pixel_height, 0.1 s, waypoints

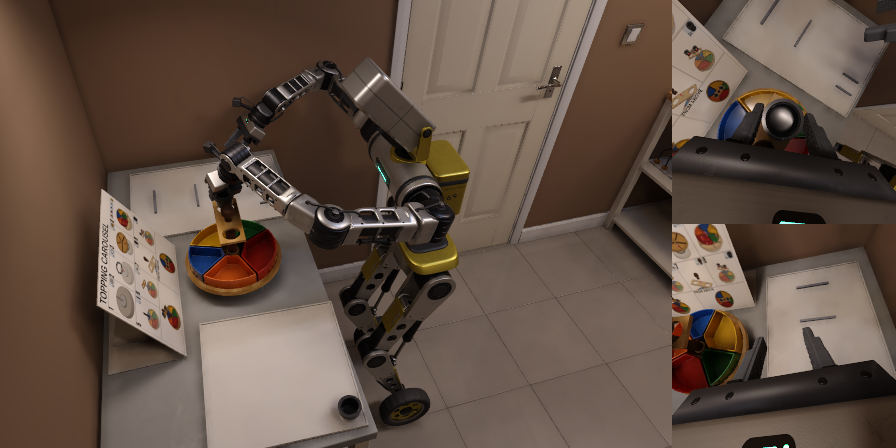R -300 951 1370, -66 70 -28, -39 0 92, 51. L -285 931 1136, -31 86 41, 80 1 60, 55. Base. Camera 1188, 2 68 74, 100 -3 0

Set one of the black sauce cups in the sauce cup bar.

R230149238500502500500 L223195243500499500490 B500500500
